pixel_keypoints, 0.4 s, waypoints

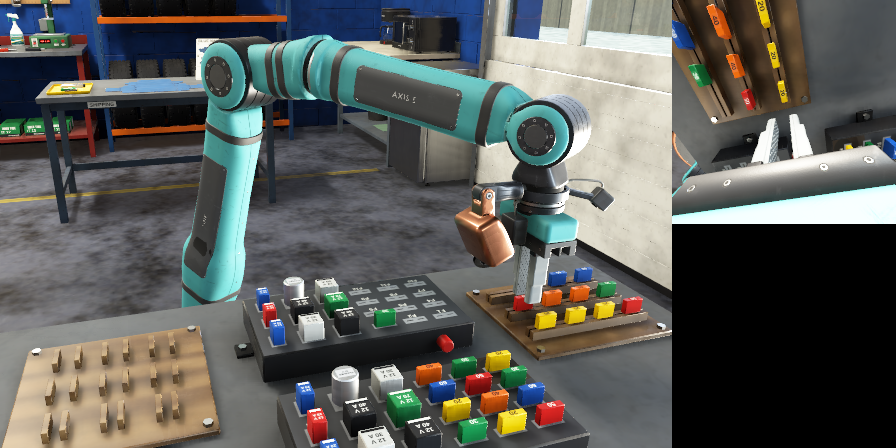R 265 91 843, -1 94 35, 30 34 -89, 18. Camera 460, 0 -93 -36

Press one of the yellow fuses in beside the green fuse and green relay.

R719517522700625521716643522
